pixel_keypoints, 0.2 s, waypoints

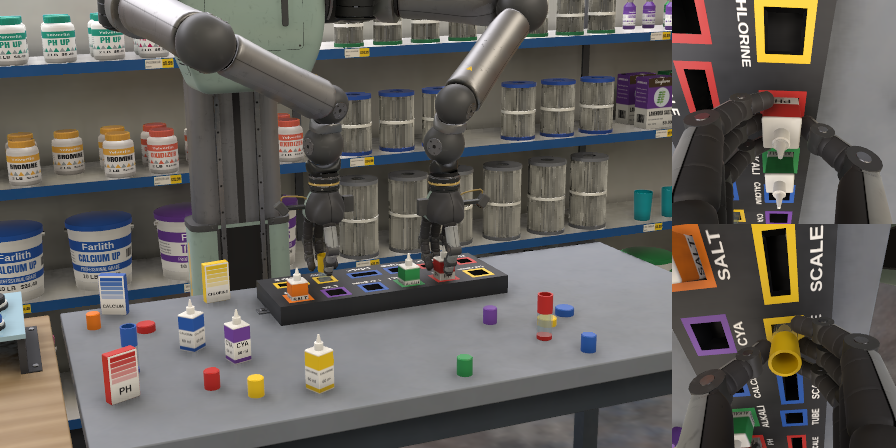R -21 77 1849, 1 97 25, -31 -23 92, 22, tips 0 -19 145, 23 15 146, 0 20 148, -23 14 146. L 208 76 1841, 3 97 25, 29 23 -93, 28, tips 0 22 145, 23 -18 146, 0 -24 147, -23 -16 146. Base. Camera 608, -3 -97 -25

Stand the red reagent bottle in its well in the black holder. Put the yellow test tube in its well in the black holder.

R487468500491560504486555496t500504499i500499500m500494499r500500500 L606470501609563504602556497t500496499i500498500m500509498r500501500 B500500500
